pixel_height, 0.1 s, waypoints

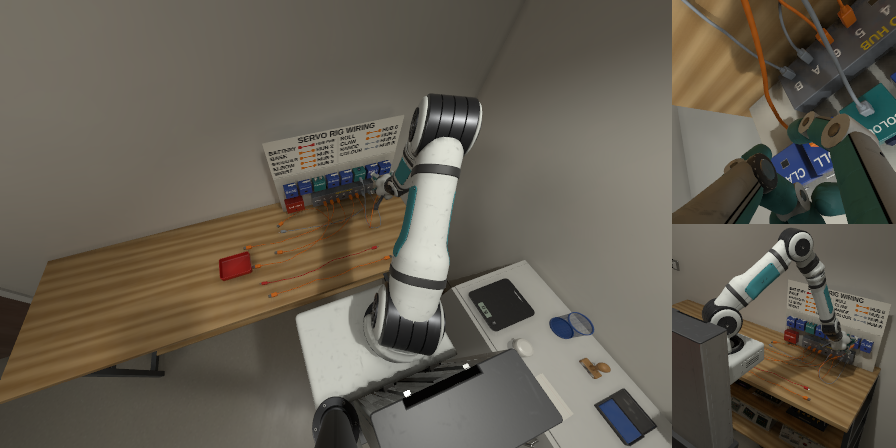R 206 774 732, -8 75 66, -9 -66 75, 38, tips 0 28 100, 17 -5 147, 16 22 108, -15 20 107, -17 -5 147. Camera 950, 0 83 56, 100 0 0

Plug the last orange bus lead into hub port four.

R380192168500514500501t500500500i500500500m500500500r500500500l500500500
